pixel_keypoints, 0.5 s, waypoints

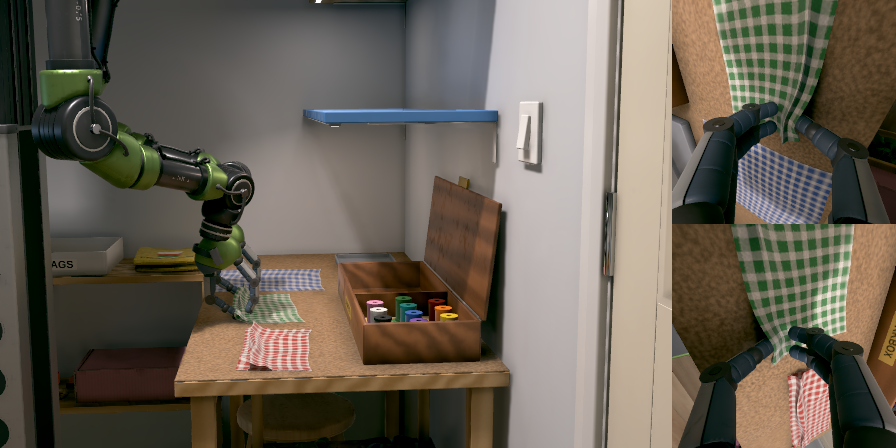R -180 161 1622, 39 91 16, 92 -39 2, 13, tips 0 -18 145, 12 13 146, -12 13 145. L -195 136 1810, 39 91 15, -92 40 -2, 16, tips 0 18 145, 12 -15 146, -12 -15 146. Base. Camera 410, -1 -99 -14

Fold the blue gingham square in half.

R378537499385630499408619500t500495501i500508501m500509501 L384515500390599499410590500t500505501i500494501m500493501 B500501500
